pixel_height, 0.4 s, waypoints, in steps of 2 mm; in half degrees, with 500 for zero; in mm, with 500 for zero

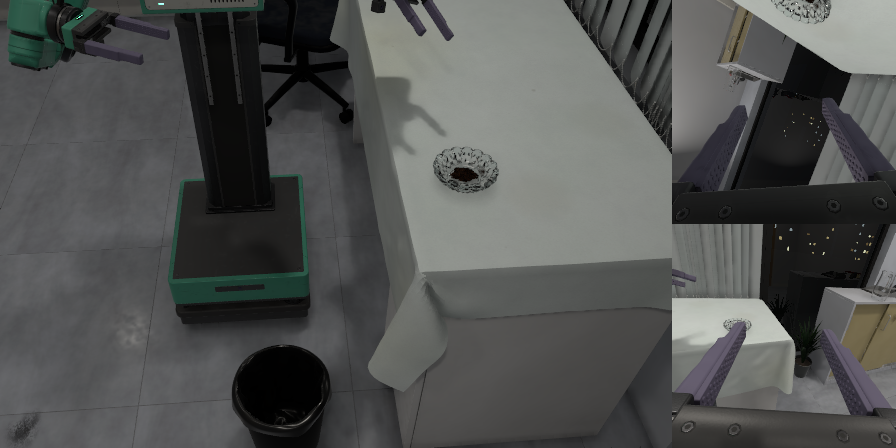R -310 565 968, 95 7 -30, -30 -4 -95, 80. L 202 642 1163, 44 35 -83, 72 42 56, 80. Camera 1631, 1 72 70, 100 -1 0

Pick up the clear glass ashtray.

R148044533500500500500 L471015498521460507500
